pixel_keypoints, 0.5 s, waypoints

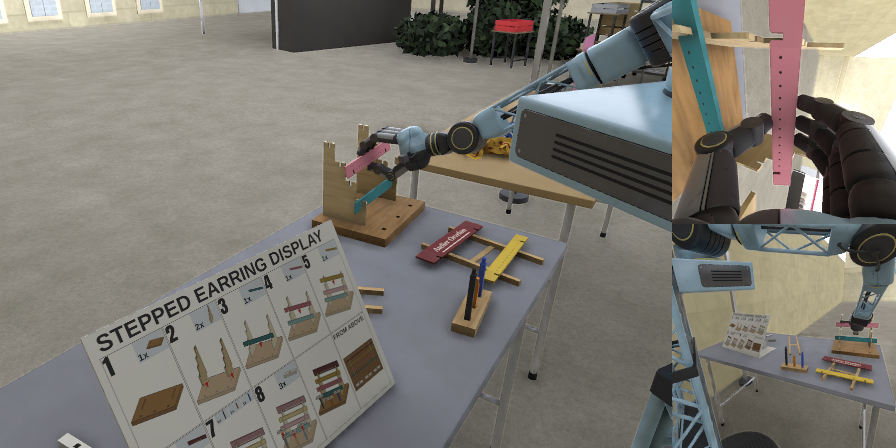R 99 -186 1470, -82 10 56, -29 -92 -25, 27, tips 0 -26 175, 30 23 178, 0 24 178, -30 24 178. Base. Camera 662, 1 -90 -44

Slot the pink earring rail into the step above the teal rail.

R572392504535412503532395505t500522492i500488496m500488497r500488496 B500500500
